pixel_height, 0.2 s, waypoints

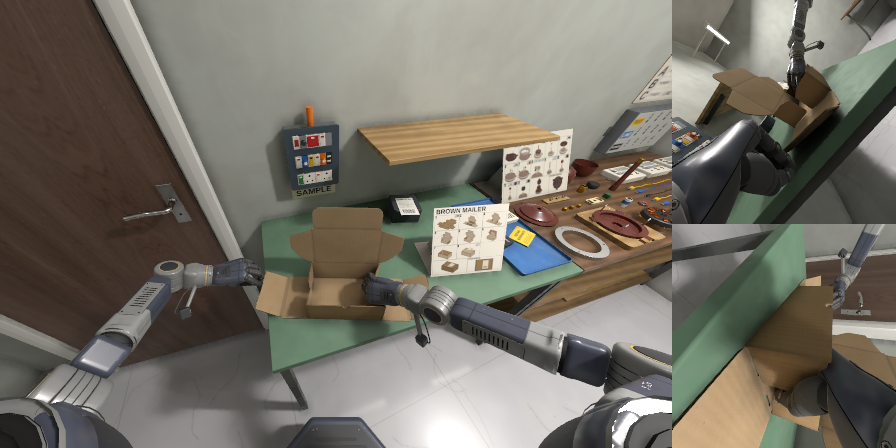R 125 646 391, -1 68 73, -100 2 -3, 0, tips 14 43 124, 21 58 126, 5 54 125, -13 51 121, -28 53 109. L -256 638 407, 46 83 32, -86 50 -6, 0, tips 14 -40 124, 21 -49 125, 4 -51 125, -13 -51 122, -27 -53 109. Base. Head 0 43. Camera 668, 0 68 73, 100 0 0

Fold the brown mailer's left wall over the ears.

R373288013501500499501t504527487i499483493m500493497r501499500l500499500 L264283023500498497501t501496499i500499499m500500500r500499500l500499500 B500500500
